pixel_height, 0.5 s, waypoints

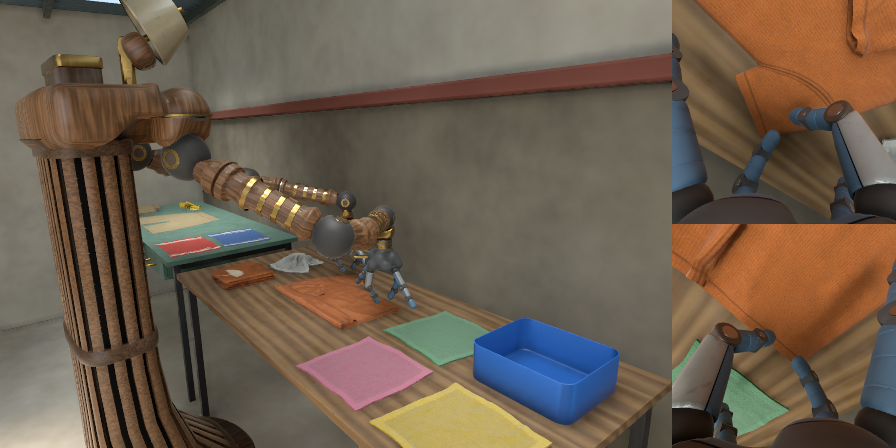R 145 592 1465, -1 100 0, 82 1 57, 39, tips 0 -29 179, 146 0 158, 0 30 179, -144 0 160. L 31 591 1803, 0 100 0, -82 0 -57, 26, tips 0 24 177, 144 0 159, 0 -21 176, -141 0 162. Base. Camera 649, -1 22 98, 100 4 0

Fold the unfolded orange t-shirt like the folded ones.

R388301028500500500501t500500500i501500500m500500500r497500498 L353271029500500500508t500503502i502500498m500494502r496500496
